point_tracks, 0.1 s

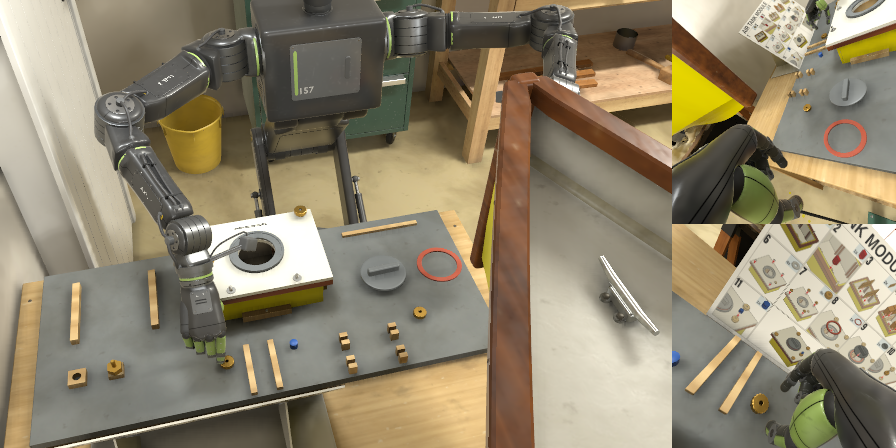R -219 228 1220, 0 71 70, 25 68 -69, 23, tips 15 20 124, 15 73 125, 6 44 74, -10 40 66, -21 39 59. L 360 -52 1348, -1 72 70, 54 -58 61, 22, tips 15 -21 124, 15 -73 125, 7 -43 74, -10 -40 66, -21 -39 60. Base. Camera 1095, 1 -71 -70
0: (208.8, 305.2, 1.137)
1: (215.9, 336.3, 1.235)
2: (218.7, 355.2, 1.205)
3: (0.015, 0.020, 0.124)
4: (0.015, 0.073, 0.125)
5: (0.006, 0.044, 0.074)
6: (-0.010, 0.040, 0.066)
7: (-0.021, 0.039, 0.059)
10: (522.6, 151.3, 1.265)
11: (514.2, 192.0, 1.361)
12: (506.6, 203.5, 1.335)
13: (0.015, -0.021, 0.124)
14: (0.015, -0.073, 0.125)
15: (0.007, -0.043, 0.074)
16: (-0.010, -0.040, 0.066)
17: (-0.021, -0.039, 0.060)
base: (0.000, 0.000, 0.000)

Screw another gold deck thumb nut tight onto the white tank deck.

0: (210.2, 306.9, 1.139)
1: (217.1, 337.9, 1.238)
2: (220.0, 356.6, 1.208)
3: (0.014, 0.020, 0.124)
6: (-0.010, 0.040, 0.065)
10: (522.6, 151.4, 1.264)
11: (514.1, 192.1, 1.361)
12: (506.5, 203.6, 1.335)
13: (0.015, -0.020, 0.124)
16: (-0.010, -0.041, 0.065)
